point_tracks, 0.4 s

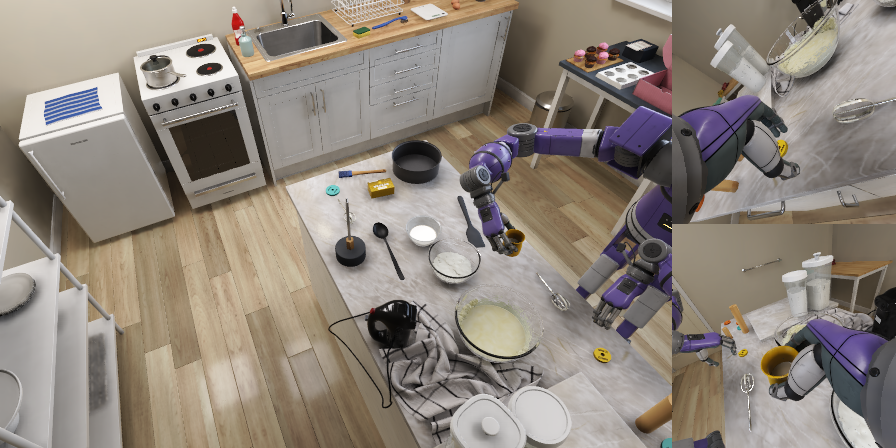R 537 53 1268, 71 62 32, -35 71 -62, 45, tips 16 17 124, 21 76 125, 4 78 125, -13 73 121. L 784 264 1217, 8 79 61, 84 -38 39, 54, tips 15 -12 124, 21 -81 126, 4 -81 125, -12 -82 122. Base. Camera 1209, -7 -67 -73
0: (488.6, 215.6, 1.230)
1: (513.2, 232.8, 1.288)
2: (511.4, 248.6, 1.248)
3: (0.016, 0.017, 0.124)
4: (0.021, 0.076, 0.125)
5: (0.004, 0.078, 0.125)
6: (-0.013, 0.073, 0.121)
10: (618.3, 284.7, 1.144)
11: (612.0, 307.8, 1.231)
12: (597.0, 319.7, 1.203)
13: (0.015, -0.012, 0.124)
14: (0.021, -0.081, 0.126)
15: (0.004, -0.081, 0.125)
16: (-0.012, -0.082, 0.122)
base: (0.000, 0.000, 0.000)

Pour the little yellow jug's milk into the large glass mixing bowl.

0: (480.1, 229.0, 1.198)
1: (505.8, 253.0, 1.239)
2: (500.3, 264.9, 1.212)
3: (0.015, 0.038, 0.120)
4: (0.021, 0.064, 0.124)
5: (0.004, 0.072, 0.124)
6: (-0.013, 0.071, 0.121)
10: (618.3, 284.7, 1.144)
11: (612.0, 307.8, 1.231)
12: (597.1, 319.6, 1.203)
15: (0.004, -0.082, 0.125)
